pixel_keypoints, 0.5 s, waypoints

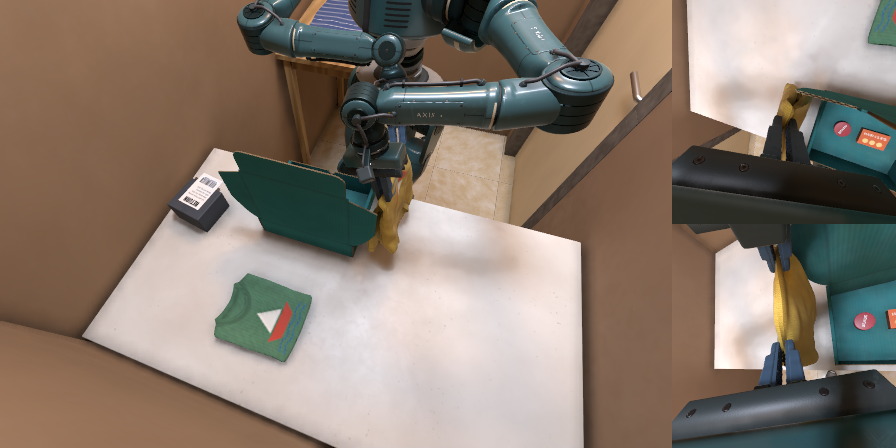R 146 -166 734, 18 90 40, -92 0 40, 7. L 102 -62 677, 29 63 72, -88 -12 46, 7. Base. Camera 832, -4 -49 -87

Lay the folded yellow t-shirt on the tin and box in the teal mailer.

R490350692505415675498417671 L462418719481470684487471689 B500500500
